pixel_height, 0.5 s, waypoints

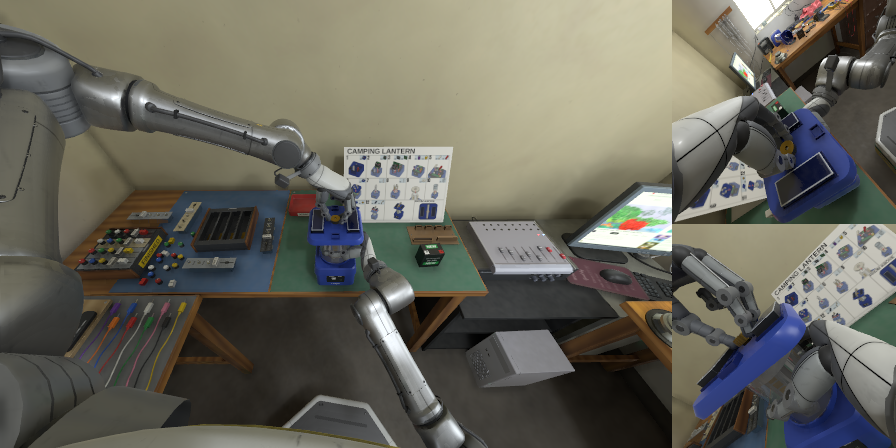R -4 515 432, -89 20 41, 42 0 91, 88, tips 10 0 134, 25 104 136, 7 104 135, -11 104 131. L -3 424 434, -1 100 0, -100 -1 5, 17, tips 16 -34 134, 26 -68 136, 6 -67 135, -11 -47 60. Base. Head 8 46. Camera 680, 0 72 69, 100 0 0

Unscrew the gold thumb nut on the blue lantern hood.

R334238165500500500485t495525500i500492501m501491500r500495501 L334217255500433499485t500489497i499506498m500503499r500500500 B500500500
